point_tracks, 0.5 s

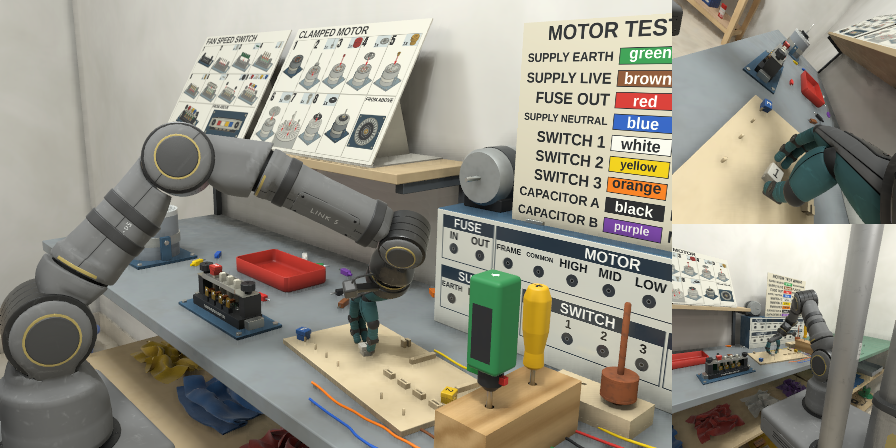R 47 182 1009, 1 97 23, -33 -22 92, 26, tips 13 20 105, 20 58 105, 6 58 105. Base. Camera 442, 0 -97 -23
0: (365.3, 266.0, 0.981)
1: (370.5, 345.4, 0.988)
2: (359.6, 334.2, 1.030)
3: (0.013, 0.020, 0.105)
4: (0.020, 0.058, 0.105)
5: (0.006, 0.058, 0.105)
base: (0.000, 0.000, 0.000)

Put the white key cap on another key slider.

0: (365.1, 269.2, 0.983)
1: (369.6, 347.7, 0.992)
2: (360.2, 338.0, 1.028)
3: (0.013, 0.024, 0.105)
4: (0.020, 0.055, 0.105)
5: (0.006, 0.054, 0.105)
